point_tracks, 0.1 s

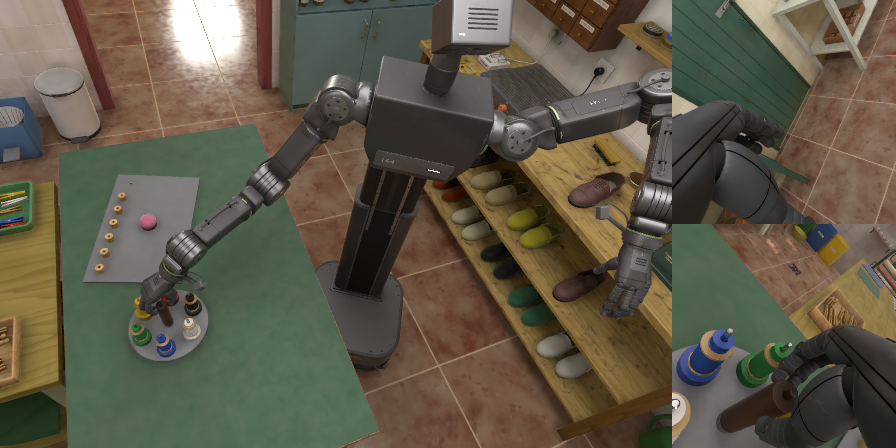R -438 207 1083, -13 59 80, -83 37 -41, 30, tips 13 18 104, 19 61 106, 5 61 105, -8 34 47, -18 35 43. L 548 137 881, -13 59 79, 18 -78 61, 81, tips 13 10 103, 18 -89 104, 3 -90 105, -11 -90 102, -24 -88 86. Base. Camera 1156, 12 -60 -79
0: (151.3, 282.2, 0.987)
1: (171.3, 300.6, 1.093)
2: (151.5, 309.6, 1.073)
3: (0.013, 0.018, 0.104)
4: (0.019, 0.061, 0.106)
5: (0.005, 0.061, 0.105)
6: (-0.008, 0.034, 0.047)
7: (-0.018, 0.035, 0.043)
10: (641.8, 259.0, 0.786)
11: (596.5, 269.2, 0.912)
12: (606.3, 311.8, 0.851)
13: (0.013, 0.010, 0.103)
14: (0.018, -0.089, 0.104)
15: (0.003, -0.090, 0.105)
16: (-0.011, -0.090, 0.102)
17: (-0.024, -0.088, 0.086)
base: (0.000, 0.000, 0.000)

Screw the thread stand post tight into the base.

0: (150.7, 281.9, 0.987)
1: (167.9, 296.8, 1.097)
2: (154.3, 313.1, 1.068)
3: (0.012, 0.017, 0.104)
4: (0.020, 0.063, 0.106)
6: (-0.008, 0.034, 0.050)
7: (-0.018, 0.034, 0.046)
10: (641.6, 258.8, 0.786)
11: (596.4, 269.1, 0.912)
12: (606.2, 311.7, 0.851)
